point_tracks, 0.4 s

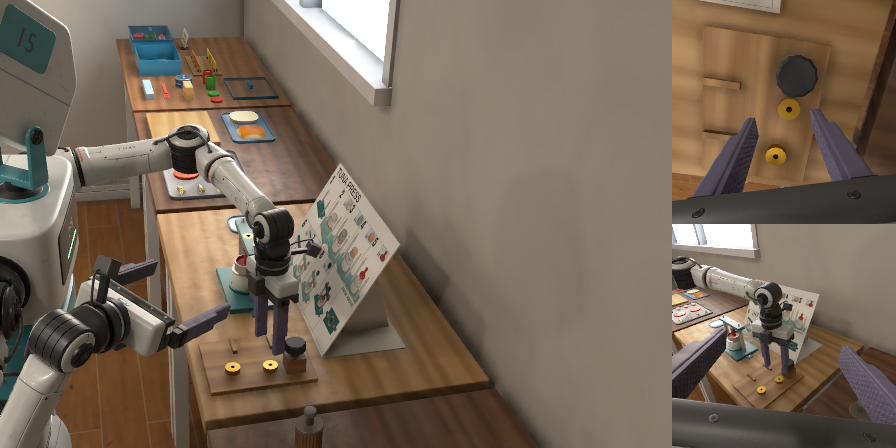R -226 99 1241, 42 -17 89, 84 45 -31, 128. L -134 232 1672, -7 89 46, 55 42 -72, 61. Base. Camera 1926, 6 -89 -46
0: (133.0, 310.1, 1.134)
1: (145.9, 265.9, 1.264)
2: (223.2, 312.8, 1.219)
10: (270.6, 287.6, 1.617)
11: (278.6, 348.7, 1.643)
12: (258.9, 327.9, 1.701)
base: (0.000, 0.000, 0.000)

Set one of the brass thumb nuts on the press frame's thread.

0: (133.1, 310.0, 1.134)
1: (145.8, 265.7, 1.264)
2: (223.2, 312.6, 1.219)
10: (271.9, 291.4, 1.613)
11: (281.5, 352.2, 1.640)
12: (259.5, 332.2, 1.696)
